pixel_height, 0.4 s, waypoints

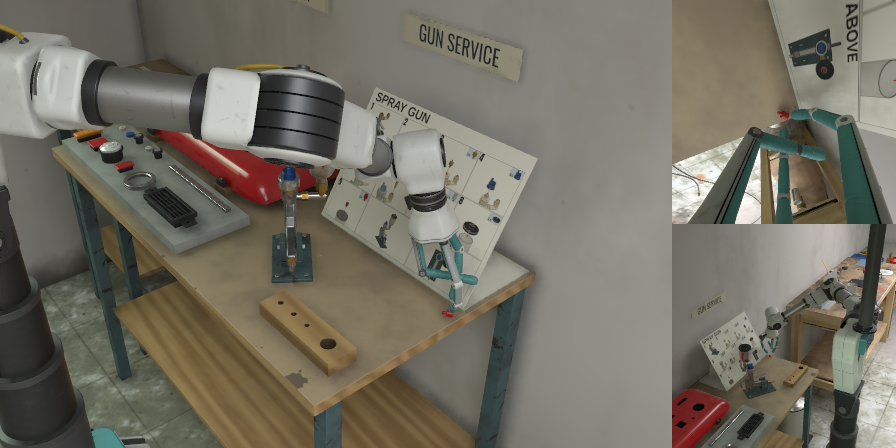R 199 779 957, 22 97 -4, 96 -23 -17, 49, tips 0 54 154, 17 9 199, -17 10 199. Base. Camera 814, 0 54 84, 100 0 0

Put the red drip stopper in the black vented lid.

R445310012500500500499t500500500i499500500m500501500 B500500500
